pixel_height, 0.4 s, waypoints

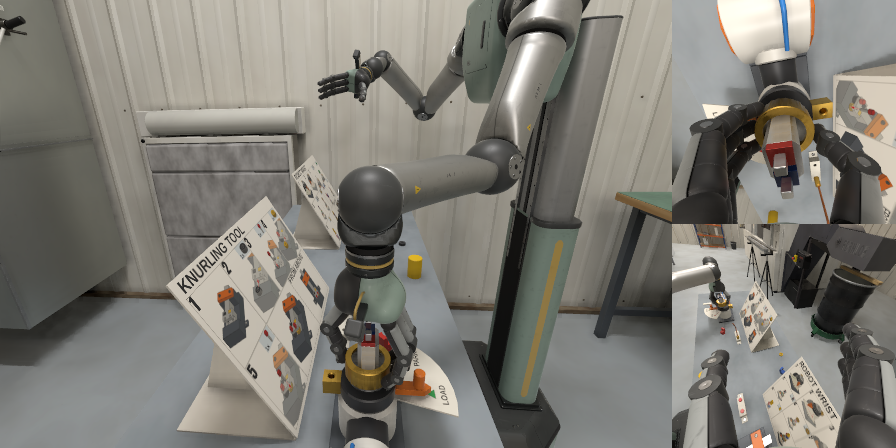R 19 -30 1117, -51 37 -78, -86 -21 46, 126, tips 0 -75 145, 23 74 147, 0 74 147, -23 74 147. L 37 337 355, 0 100 1, -94 0 35, 58, tips 0 39 145, 23 -31 147, 0 -37 147, -23 -27 146. Base. Camera 475, -1 35 94, 100 3 0

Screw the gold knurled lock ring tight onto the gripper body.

R341093505500500500500 L367358139501600501486t500486498i500510498m500508499r500508498 B500500500
